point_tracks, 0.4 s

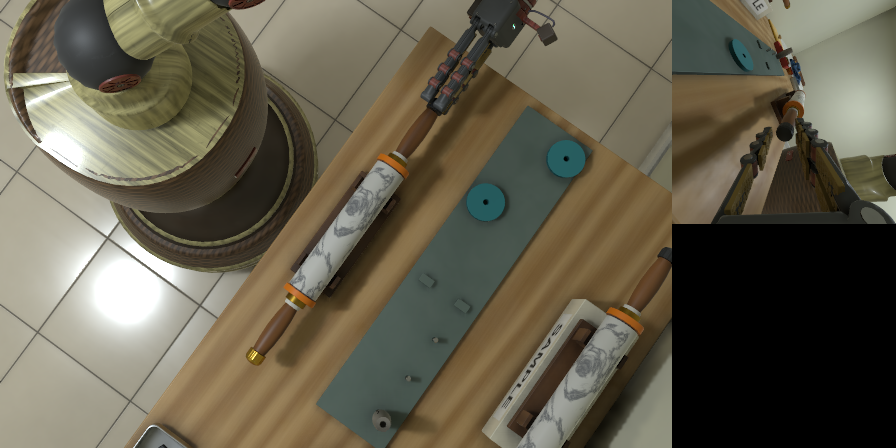R 170 -200 1311, -57 81 14, -38 -11 -92, 37. Base. Camera 1352, -1 -9 -100
0: (487.8, 33.4, 1.294)
1: (447.1, 101.2, 1.337)
2: (437.6, 92.1, 1.284)
base: (0.000, 0.000, 0.000)

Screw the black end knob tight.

0: (487.9, 33.8, 1.294)
1: (437.5, 94.5, 1.331)
2: (447.2, 99.6, 1.291)
